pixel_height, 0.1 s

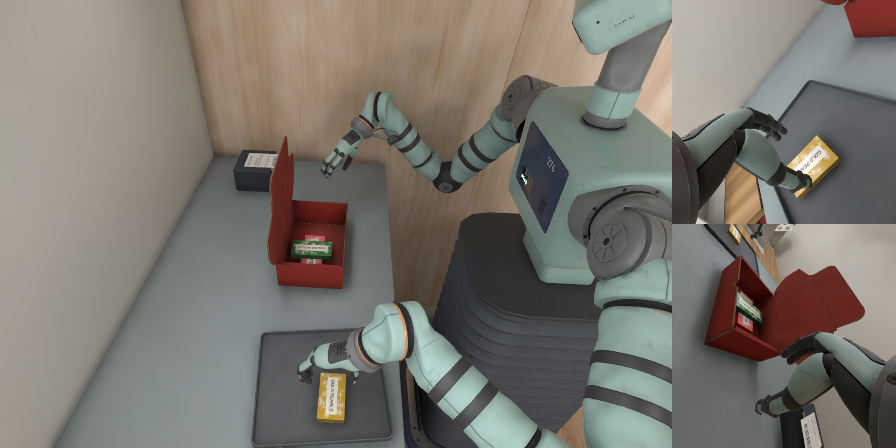R 12 594 904, -34 94 3, -63 -21 -75, 65, tips 13 0 104, 18 78 105, 3 78 105. L 4 649 342, 0 100 0, 99 0 -10, 63, tips 13 -2 105, 18 -77 106, 3 -77 105. Base. Camera 720, 1 66 75, 100 -2 0

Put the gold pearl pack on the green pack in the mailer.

R335169125500500500499t500501500i500500500m500500500 L331379069500494499500t500500499i500500499m500500500
